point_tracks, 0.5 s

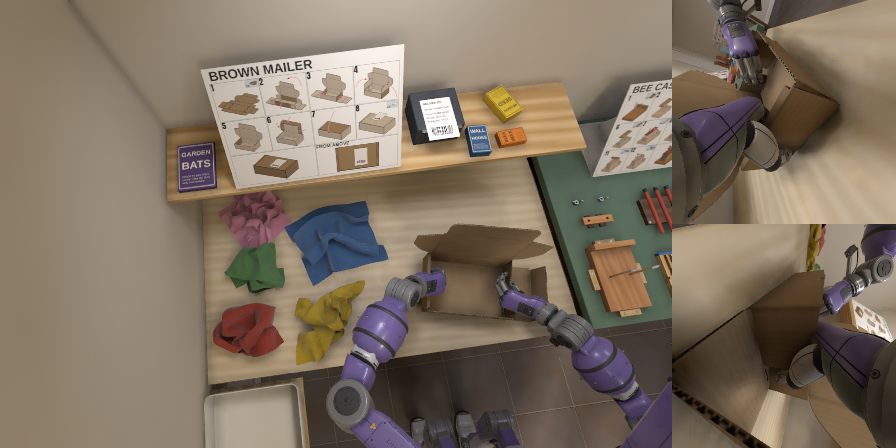R 500 171 1187, 3 -57 82, -100 -2 2, 0, tips 15 40 124, 21 53 126, 4 53 125, -13 51 122. L 265 159 1199, -1 -19 98, -100 -6 -3, 4, tips 13 -39 122, 20 -57 123, 4 -59 123, -12 -59 121. Base. Camera 1216, -1 -32 -95
0: (518.5, 311.7, 1.088)
1: (507.9, 281.2, 1.186)
2: (501.1, 281.0, 1.187)
3: (0.015, 0.040, 0.124)
4: (0.021, 0.053, 0.126)
5: (0.004, 0.053, 0.125)
6: (-0.013, 0.051, 0.122)
10: (434.4, 290.5, 1.081)
11: (419.9, 276.1, 1.199)
12: (428.1, 276.6, 1.199)
13: (0.013, -0.039, 0.122)
14: (0.020, -0.057, 0.123)
15: (0.004, -0.059, 0.123)
16: (-0.012, -0.059, 0.121)
base: (0.000, 0.000, 0.000)

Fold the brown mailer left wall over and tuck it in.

0: (518.1, 311.7, 1.091)
1: (507.6, 281.0, 1.188)
2: (500.8, 280.8, 1.189)
3: (0.017, 0.053, 0.120)
4: (0.020, 0.045, 0.123)
5: (0.004, 0.052, 0.124)
6: (-0.012, 0.049, 0.121)
10: (430.3, 299.8, 1.097)
11: (420.6, 274.2, 1.204)
12: (427.3, 274.4, 1.203)
13: (0.017, -0.050, 0.119)
14: (0.021, -0.052, 0.122)
15: (0.004, -0.056, 0.123)
16: (-0.012, -0.057, 0.120)
